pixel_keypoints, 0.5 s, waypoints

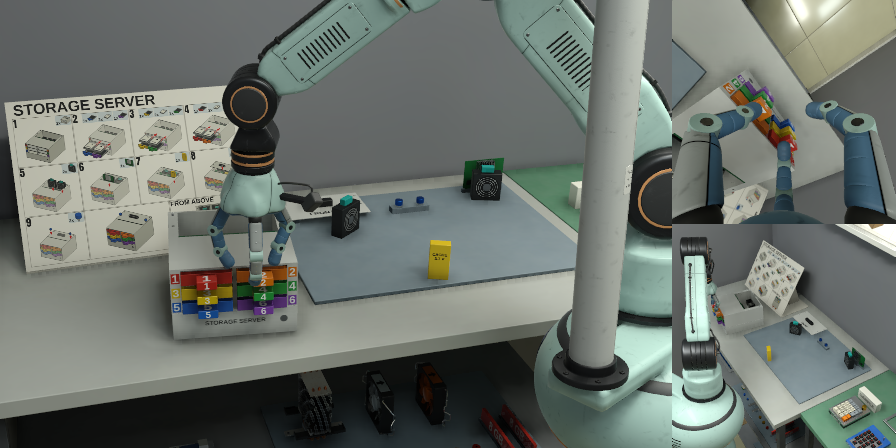R -120 57 1307, -4 90 43, -77 24 -58, 58, tips 0 -37 147, 32 18 147, -32 19 147. Base. Camera 763, 2 -90 -43

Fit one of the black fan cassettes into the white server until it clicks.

R452392584466497568437501594t500516498i483491496m517490496 B500500500
